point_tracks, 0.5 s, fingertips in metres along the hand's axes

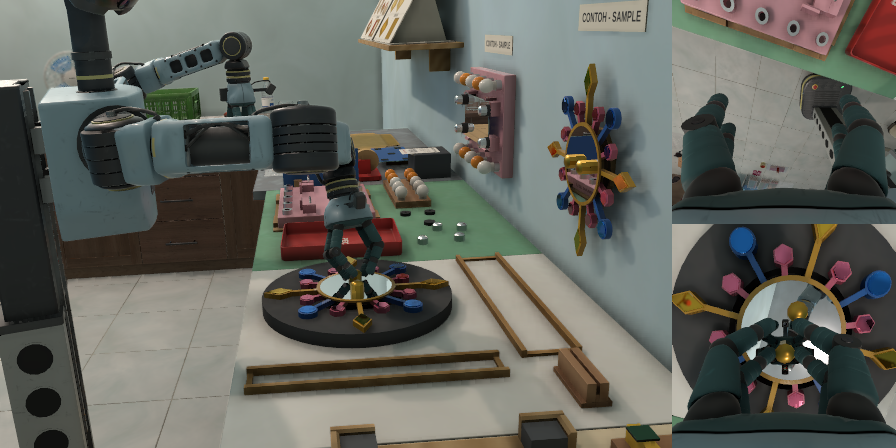R 40 82 1192, 19 98 -11, -94 15 -31, 16, tips 19 -16 131, 19 16 131, -19 18 132, -19 -17 131. L -232 -219 1658, 4 96 29, 34 26 -91, 112, tips 19 66 131, 19 -66 131, -19 -66 131, -19 66 131. Base. Camera 488, -4 -96 -29
0: (344.3, 203.9, 1.205)
1: (366.2, 266.9, 1.197)
2: (347.6, 270.3, 1.186)
3 thumb: (0.019, -0.016, 0.131)
4 index: (0.019, 0.016, 0.131)
5 middle: (-0.019, 0.018, 0.132)
6 ring: (-0.019, -0.017, 0.131)
10: (238.4, 87.1, 1.624)
11: (248.2, 139.5, 1.599)
12: (237.1, 132.1, 1.718)
13 thumb: (0.019, 0.066, 0.131)
14 index: (0.019, -0.066, 0.131)
15 middle: (-0.019, -0.066, 0.131)
16 ring: (-0.019, 0.066, 0.131)
base: (0.000, 0.000, 0.000)

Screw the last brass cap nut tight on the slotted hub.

0: (367.3, 204.9, 1.192)
1: (353.7, 271.1, 1.181)
2: (340.9, 265.4, 1.211)
3 thumb: (0.019, -0.018, 0.131)
4 index: (0.019, 0.017, 0.131)
5 middle: (-0.019, 0.011, 0.129)
6 ring: (-0.019, -0.012, 0.129)
10: (238.3, 87.0, 1.623)
11: (248.2, 139.4, 1.598)
12: (237.1, 132.1, 1.717)
